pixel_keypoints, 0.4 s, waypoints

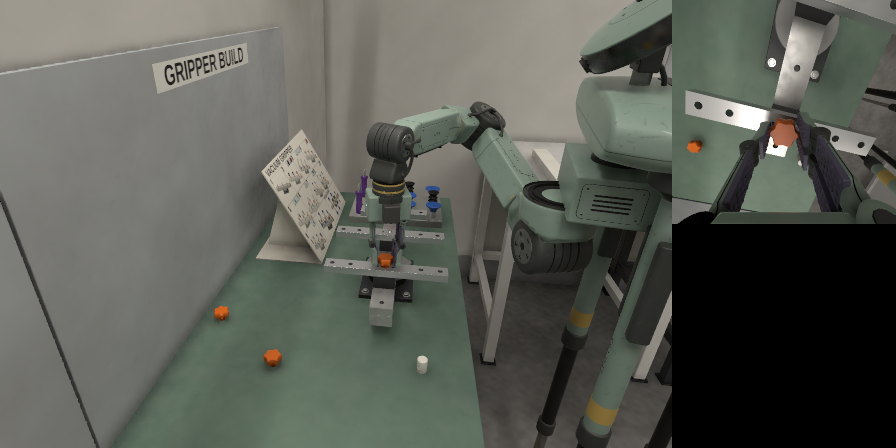R 104 67 923, 1 89 45, 100 -5 6, 33. Base. Camera 644, -1 -89 -45

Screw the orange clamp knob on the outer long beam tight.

R550468498539555475557536520 B500500500
